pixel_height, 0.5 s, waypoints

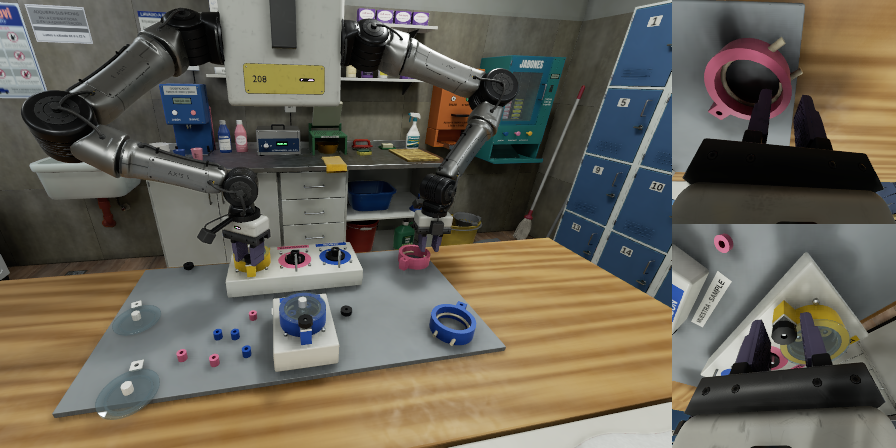R -198 386 643, 1 100 0, -91 1 42, 36. L 282 436 806, 0 100 0, 100 0 3, 29. Base. Camera 504, 1 42 91, 100 -2 0

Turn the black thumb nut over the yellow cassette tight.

R248255118500500500464 L428244067 B500500500
